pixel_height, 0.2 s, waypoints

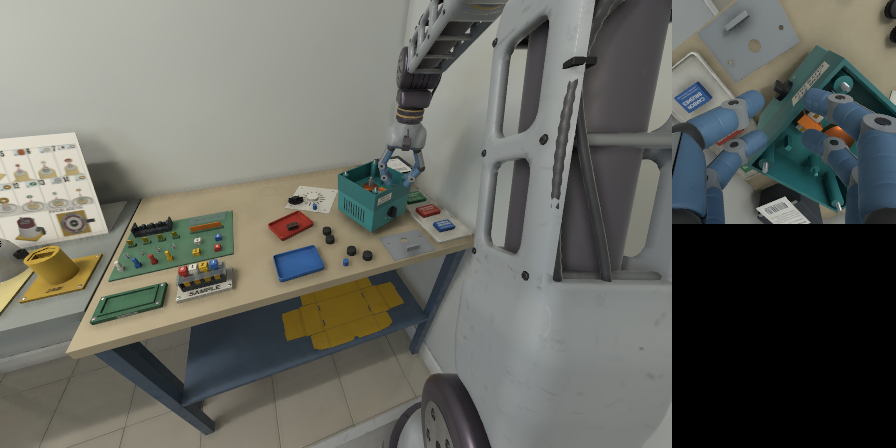R 168 318 594, 0 100 1, -98 -1 20, 29, tips 18 -22 147, 18 22 147, -18 22 146, -18 -23 146. Base. Head -19 39. Camera 503, 0 63 78, 100 0 0

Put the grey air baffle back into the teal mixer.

R412188180499553500501t500500500i500500500m500500500r500500500 B500500500
